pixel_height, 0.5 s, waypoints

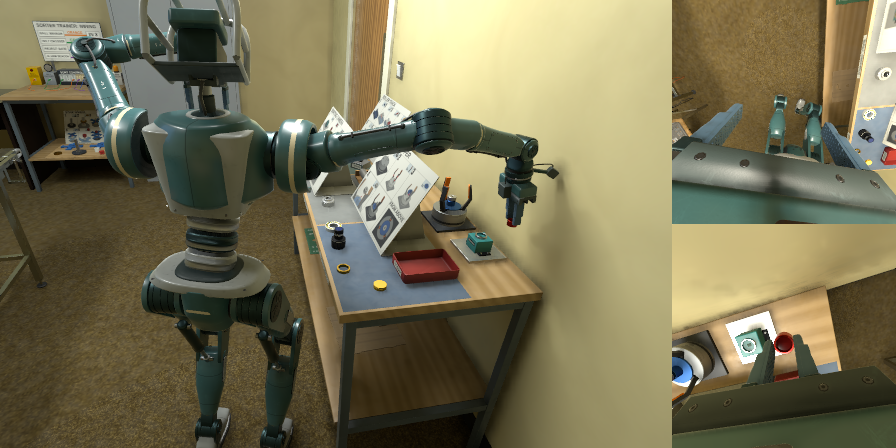R 519 505 950, 17 98 3, 13 1 -99, 27. L -410 312 1292, 0 100 0, 99 0 -14, 110. Base. Camera 684, 2 50 87, 100 -3 0

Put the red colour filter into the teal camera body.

R491219123499473499493 L208107373 B500500500
